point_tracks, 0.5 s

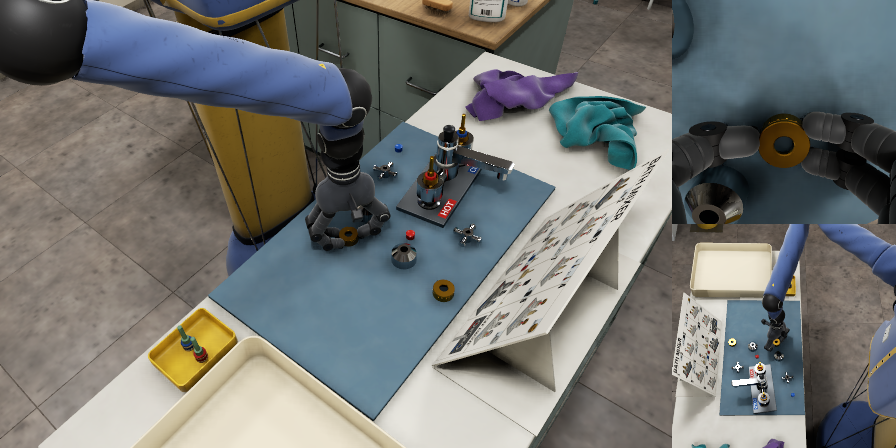R 27 29 1144, 7 67 74, -97 21 -10, 30, tips 0 -29 158, 15 23 160, -15 25 160. Camera 885, -7 -67 -74
0: (344.7, 195.6, 1.056)
1: (360.0, 234.6, 1.147)
2: (336.0, 239.9, 1.142)
3: (0.000, -0.029, 0.158)
4: (0.015, 0.023, 0.160)
5: (-0.015, 0.025, 0.160)

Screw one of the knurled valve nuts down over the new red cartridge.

0: (349.4, 186.3, 1.044)
1: (360.9, 227.2, 1.135)
2: (343.9, 230.9, 1.131)
3: (0.000, -0.026, 0.157)
4: (0.015, 0.020, 0.159)
5: (-0.015, 0.021, 0.159)
